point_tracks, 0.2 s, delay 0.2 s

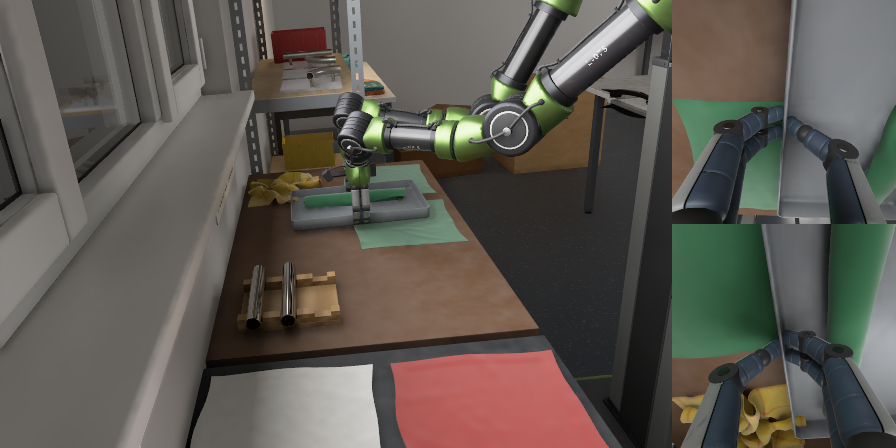R 46 -102 1623, 7 92 39, 5 39 -92, 0, tips 0 -9 144, 12 5 146, -12 6 146. L 59 -18 1424, 7 92 39, -6 -39 92, 0, tips 0 8 144, 12 -7 146, -12 -6 145. Base. Camera 1370, -7 -92 -39
0: (348.8, 143.8, 1.577)
1: (351.3, 184.8, 1.633)
2: (351.9, 187.2, 1.614)
3: (0.000, -0.009, 0.144)
4: (0.012, 0.005, 0.146)
5: (-0.012, 0.006, 0.146)
10: (356.8, 168.3, 1.377)
11: (359.1, 214.0, 1.434)
12: (359.9, 217.1, 1.415)
13: (0.000, 0.008, 0.144)
14: (0.012, -0.007, 0.146)
15: (-0.012, -0.006, 0.145)
base: (0.000, 0.000, 0.000)

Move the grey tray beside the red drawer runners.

0: (348.6, 140.6, 1.573)
1: (351.1, 181.8, 1.629)
2: (351.7, 184.2, 1.610)
3: (0.000, 0.010, 0.134)
4: (0.012, -0.012, 0.137)
5: (-0.012, -0.009, 0.138)
10: (356.9, 164.5, 1.373)
11: (359.2, 210.4, 1.430)
12: (360.0, 213.6, 1.411)
13: (0.000, -0.011, 0.134)
14: (0.012, 0.009, 0.138)
15: (-0.012, 0.009, 0.138)
